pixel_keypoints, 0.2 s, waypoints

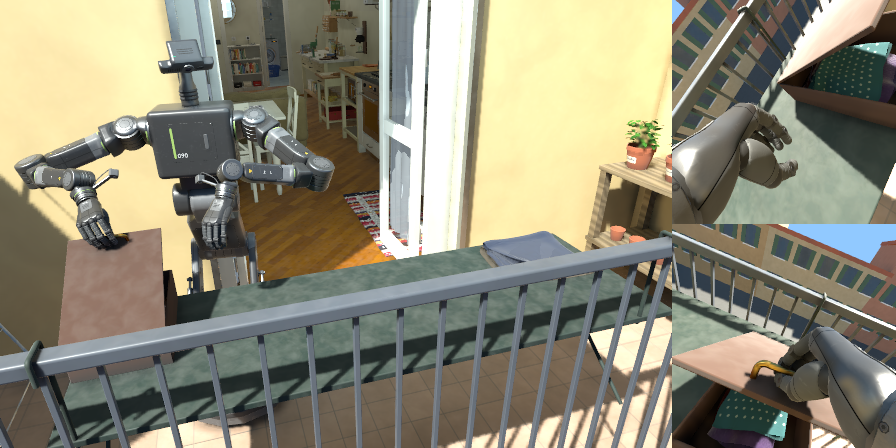R -649 49 1382, 43 86 26, 25 17 -95, 0, tips 16 44 123, 21 53 125, 4 47 123, -13 48 121, -28 50 109. L -365 57 1453, 4 91 42, 32 -41 86, 21, tips 15 -29 124, 21 -65 125, 4 -64 125, -12 -65 122, -27 -67 109. Base. Camera 1623, -4 -91 -42

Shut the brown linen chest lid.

R256477515279529511278531511t502518492i499489496m500499499r501497499l500500500 L375473500385521502376532497t500500500i500499500m500500500r500500500l500500500 B500500500
